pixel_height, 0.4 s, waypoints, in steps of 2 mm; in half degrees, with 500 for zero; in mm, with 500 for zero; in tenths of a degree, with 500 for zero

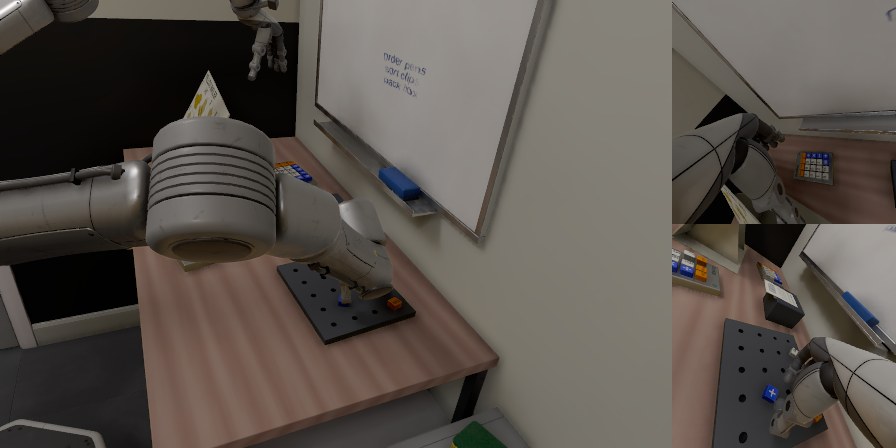R 66 564 701, 4 100 -1, 16 0 99, 13, tips 16 30 122, 18 72 124, 7 47 80, -10 43 72. L -140 265 1131, 0 100 0, -38 0 -92, 104, tips 9 10 133, 25 -112 135, 6 -113 135, -11 -113 131. Base. Camera 1379, 4 51 86, 100 -8 0

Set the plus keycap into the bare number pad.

R346288407500499500501t500500500i500500500m500500500r500500500 L267069557 B500500500
